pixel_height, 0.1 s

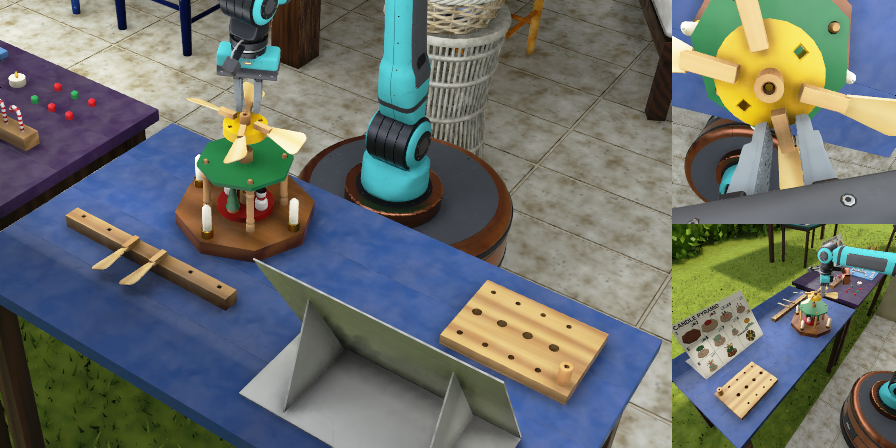R -122 989 1604, -2 100 4, -100 -2 8, 22. Camera 1230, 3 62 78, 100 -5 0

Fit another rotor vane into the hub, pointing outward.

R245094264500497500500
